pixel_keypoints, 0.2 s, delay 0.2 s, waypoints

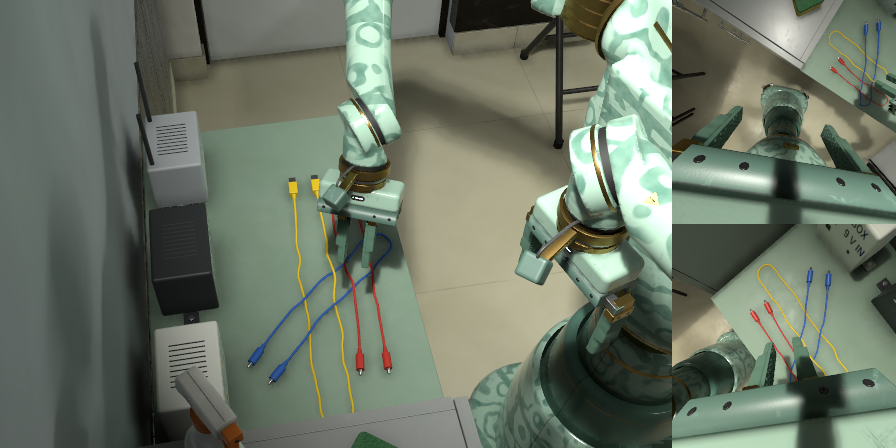R 26 45 1192, -8 86 51, -97 -19 17, 24. L 240 78 880, 0 62 79, -46 -70 55, 110. Base. Camera 1893, 0 -62 -79

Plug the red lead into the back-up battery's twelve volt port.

R527491513538605506507602503 L751505500 B500499500
